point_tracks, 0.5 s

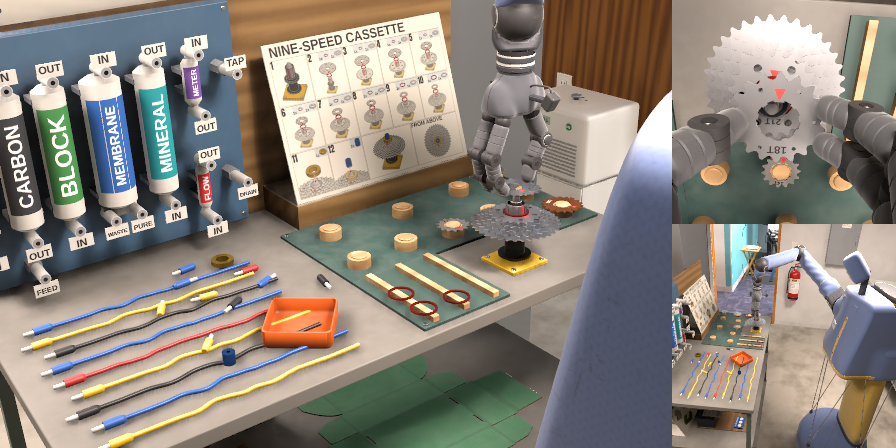R 288 -79 1461, 4 91 41, -83 26 -49, 48, tips 0 -38 178, 15 32 180, -15 34 180. Camera 1521, -5 -91 -41
0: (512.9, 104.4, 1.411)
1: (525.2, 170.1, 1.477)
2: (494.6, 179.7, 1.444)
3: (0.000, -0.038, 0.178)
4: (0.015, 0.032, 0.180)
5: (-0.015, 0.034, 0.180)

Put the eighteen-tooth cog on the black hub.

0: (516.6, 119.4, 1.422)
1: (526.2, 185.0, 1.484)
2: (502.6, 193.0, 1.458)
3: (0.000, -0.034, 0.177)
4: (0.015, 0.026, 0.178)
5: (-0.015, 0.033, 0.180)
